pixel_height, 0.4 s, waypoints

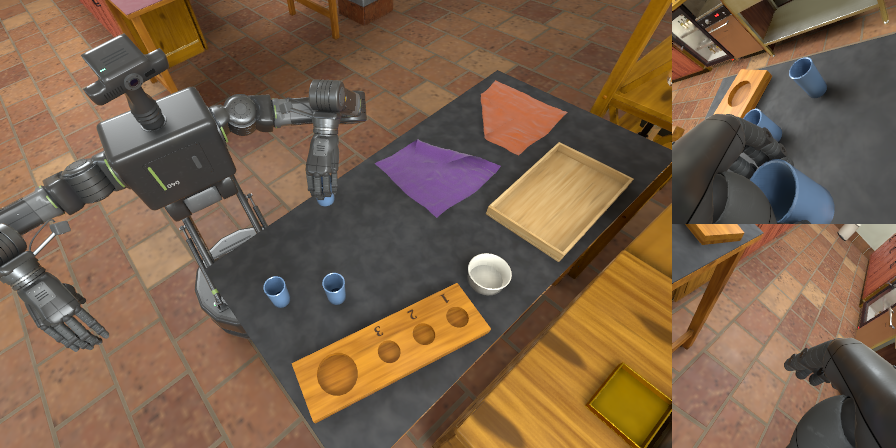R -610 714 300, 0 100 0, 69 0 -72, 96, tips 15 -12 123, 21 106 124, 4 106 125, -13 107 122, -28 104 102. L -114 714 634, -1 100 0, 23 0 97, 45, tips 15 -15 125, 21 -75 126, 4 -76 126, -13 -69 122, -27 -71 109. Base. Camera 892, -9 81 58, 99 10 0

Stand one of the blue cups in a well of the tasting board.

R090317177 L340195180500464499485t500489499i500506499m500504499r500501500l500500500 B500500500
